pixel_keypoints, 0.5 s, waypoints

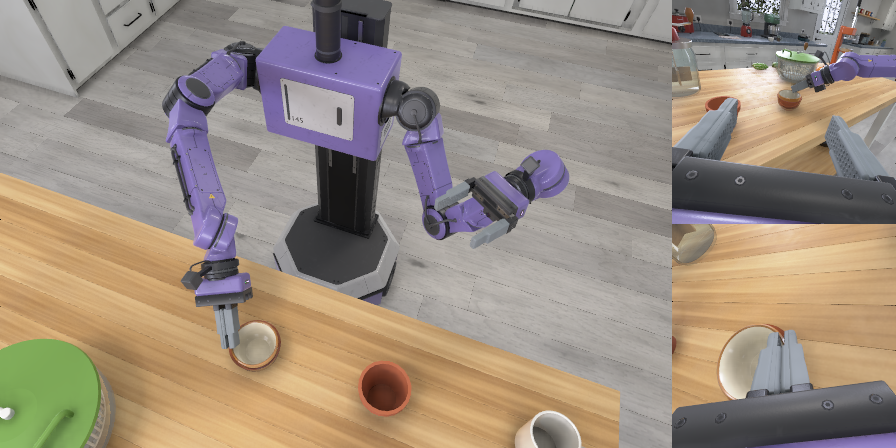R -200 220 862, 12 99 3, -98 12 17, 5. L 227 -6 845, -87 44 -23, -49 -67 55, 94. Camera 896, 0 -59 -81

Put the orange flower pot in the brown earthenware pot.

R384572488402666487383668489 L671453500
